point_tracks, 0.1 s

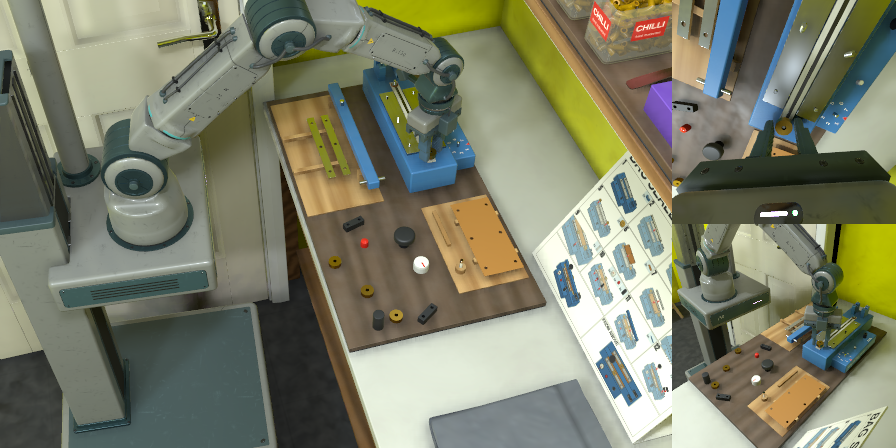R 190 -148 1812, 1 65 76, 70 -54 46, 28. Camera 1383, 0 -65 -76
0: (434.4, 103.9, 1.721)
1: (421.8, 155.2, 1.800)
2: (437.6, 143.1, 1.823)

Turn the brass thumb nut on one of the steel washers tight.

0: (434.7, 103.9, 1.721)
1: (427.3, 157.2, 1.797)
2: (432.3, 140.9, 1.827)
